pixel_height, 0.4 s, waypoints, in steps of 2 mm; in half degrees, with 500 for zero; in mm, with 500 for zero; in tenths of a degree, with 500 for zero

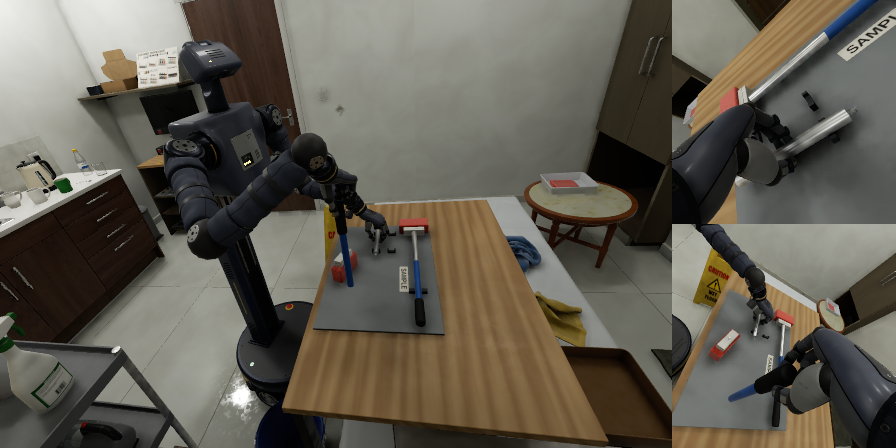R -50 382 711, 0 100 2, 43 -1 90, 12, tips 12 28 124, 15 66 125, 7 45 63, -10 43 56, -22 42 51. L 65 731 1061, -1 100 0, -98 -1 17, 14, tips 15 -34 124, 23 -62 125, 6 -62 125, -10 -40 62, -21 -40 56. Base. Camera 1583, -7 51 86, 99 14 0

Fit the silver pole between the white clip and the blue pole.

R337208601500500500488t504526491i505474490m500500500r500500500l500500500 L375230445494500500486t503477490i498512496m500512495r500500496l501499498 B500500500
